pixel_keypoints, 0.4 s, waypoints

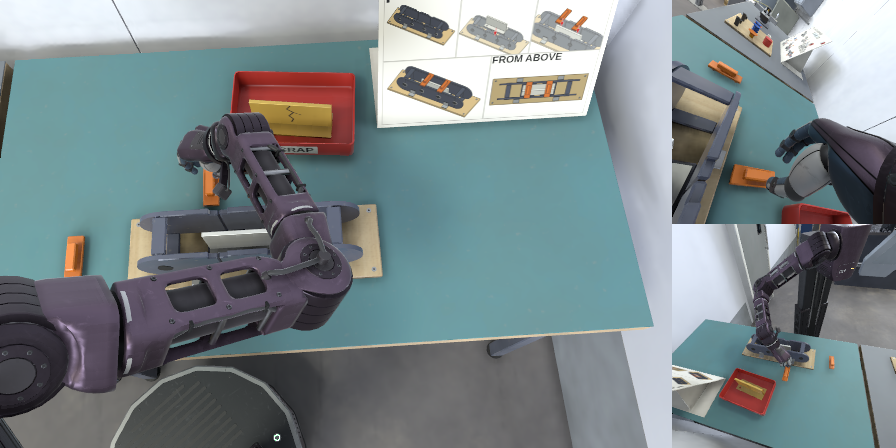R -227 -94 986, -1 32 95, -93 -36 11, 26, tips 12 20 105, 20 58 106, 5 58 105, -8 34 56, -18 33 50. Base. Camera 1006, -1 -34 -94

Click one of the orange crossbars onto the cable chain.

R354379568383423563356426557t500500500i500500500m500500500r500500499l501500499 B500500500
